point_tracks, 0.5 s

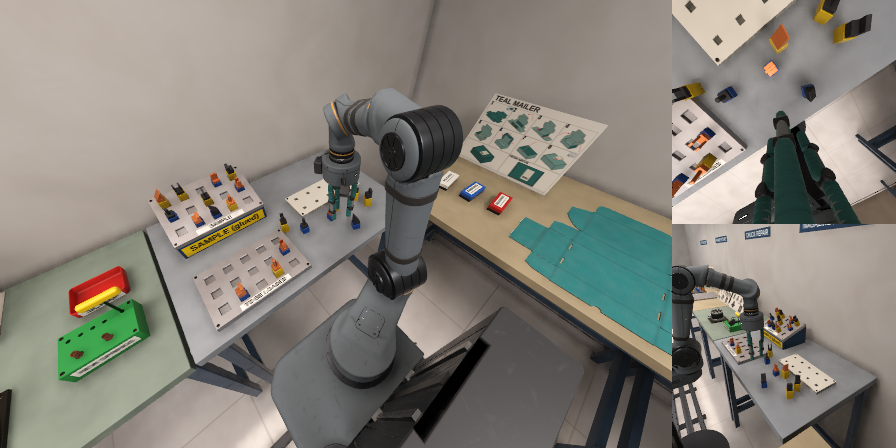R 12 -42 718, -1 65 76, 68 -55 48, 41. Base. Camera 652, 0 -66 -75
0: (339.7, 180.2, 0.627)
1: (332.2, 215.1, 0.704)
2: (345.1, 205.1, 0.733)
base: (0.000, 0.000, 0.000)

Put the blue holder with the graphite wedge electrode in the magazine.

0: (361.2, 177.6, 0.690)
1: (354.1, 210.7, 0.764)
2: (362.0, 199.8, 0.799)
